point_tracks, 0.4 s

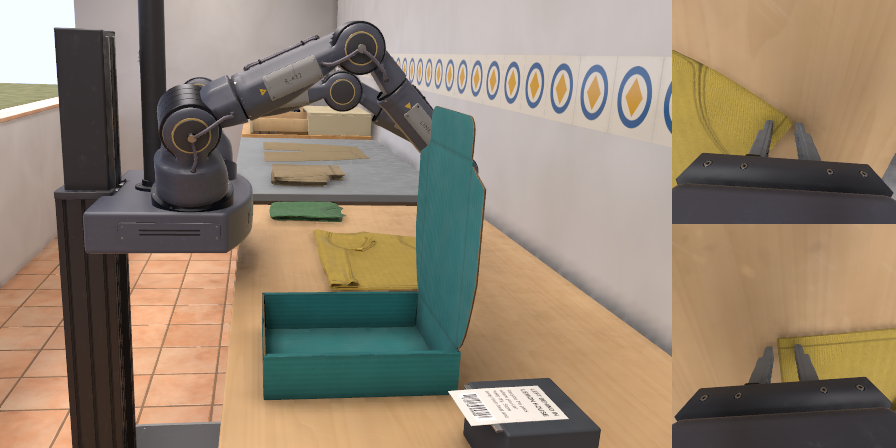R 233 110 1367, -3 97 24, -99 0 -12, 30. L 285 35 1678, -3 97 25, 99 0 12, 31. Base. Camera 458, 3 -97 -25
0: (452.1, 219.7, 1.337)
1: (459.3, 275.9, 1.370)
2: (436.0, 276.1, 1.364)
10: (451.0, 190.4, 1.648)
11: (457.1, 236.7, 1.681)
12: (437.5, 236.7, 1.674)
base: (0.000, 0.000, 0.000)

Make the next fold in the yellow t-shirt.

0: (451.7, 222.8, 1.339)
1: (458.9, 278.8, 1.372)
2: (435.7, 279.0, 1.365)
10: (451.0, 192.8, 1.649)
11: (457.1, 239.0, 1.682)
12: (437.6, 239.0, 1.676)
